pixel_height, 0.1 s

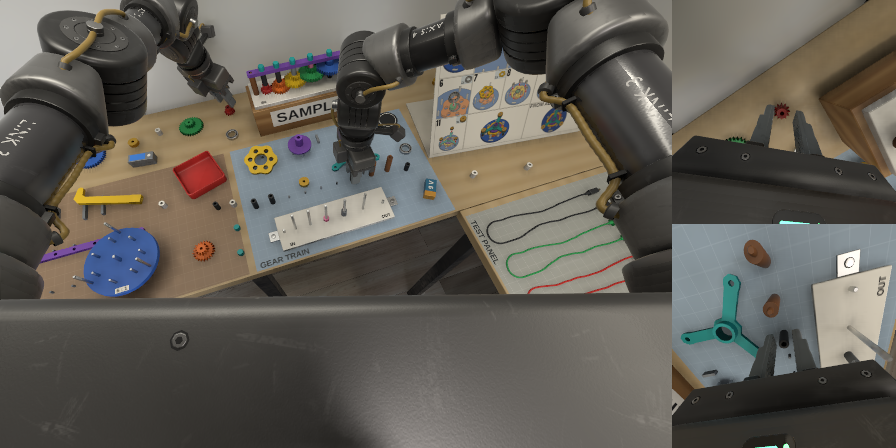R 41 604 412, 0 100 0, 31 0 -95, 24. L -291 584 632, 12 97 23, 89 0 -45, 28. Base. Camera 631, 0 91 42, 100 0 0

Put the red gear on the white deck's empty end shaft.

R352173025500500500500 L224098047 B500500500
